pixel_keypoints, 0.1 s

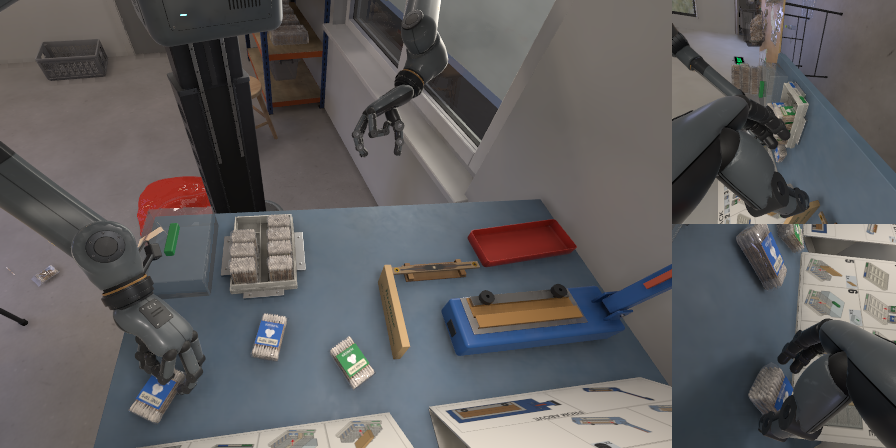R -273 236 526, -25 90 34, 93 32 -15, 61, tips 17 8 124, 27 85 125, 6 86 125, -13 40 66. L 100 -168 736, 4 99 15, 99 -6 13, 62, tips 17 -8 124, 27 -85 125, 6 -86 125, -13 -40 67. Camera 617, 8 -62 -78

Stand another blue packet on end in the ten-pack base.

R338633514312708512351736514t500499500i500500500m500500500r500501499 L542305500561387501525389500t500500500i501500500m500500500r500500499
